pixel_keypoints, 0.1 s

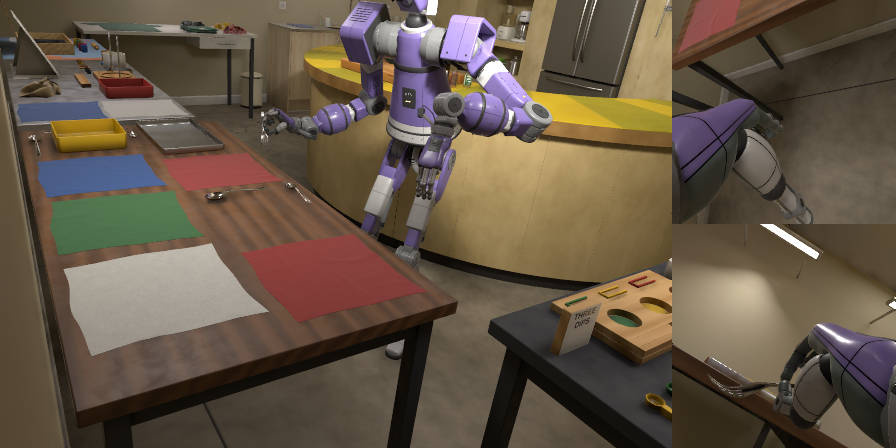R -269 -349 1954, -75 52 -40, -21 -77 -61, 0, tips 18 39 107, 19 53 108, 6 44 65, -10 43 57. L 266 -120 1536, 11 76 64, 50 -60 62, 96, tips 15 12 123, 21 -106 124, 4 -106 125, -13 -107 122. Base. Camera 1409, 8 -91 -41

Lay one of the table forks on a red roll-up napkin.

R452334500427360500425353500t501503498i501497498m500500500r500500500 L591383500 B500500500
